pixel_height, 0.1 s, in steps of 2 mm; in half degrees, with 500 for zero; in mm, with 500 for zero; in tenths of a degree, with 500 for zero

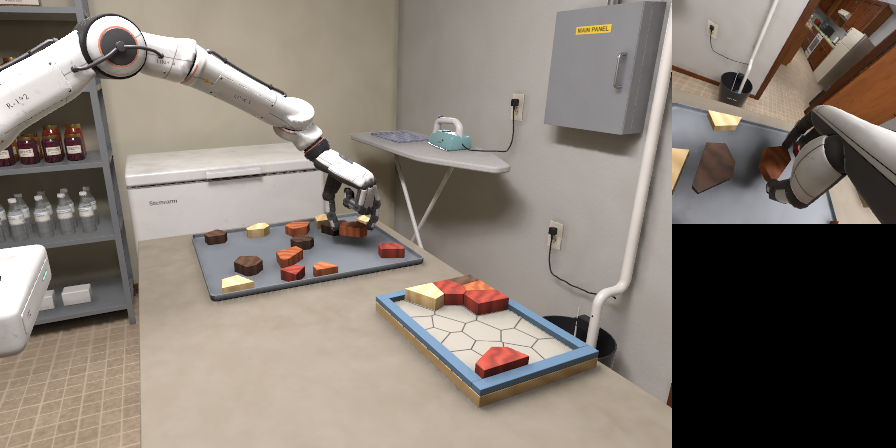R 35 381 1140, 0 100 0, 100 0 -6, 41, tips 21 24 177, 21 110 178, 9 62 91, -14 58 81, -31 59 74. Base. Camera 1283, -1 32 95, 100 2 0

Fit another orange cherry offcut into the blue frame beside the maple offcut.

R356218461500502500485t500509499i501492499m500501498r500500499l500500499 B500500500
